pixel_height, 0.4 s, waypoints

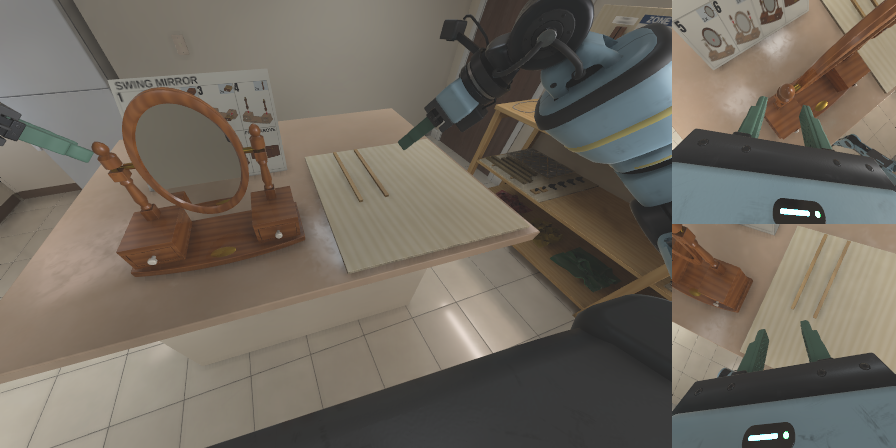R 146 204 424, -46 80 38, 62 -1 78, 46. L -427 189 348, 29 82 49, 85 1 -52, 46. Base. Camera 449, 0 72 69, 100 0 0

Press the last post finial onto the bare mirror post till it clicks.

R412135245 L038138287500500500500 B500500500
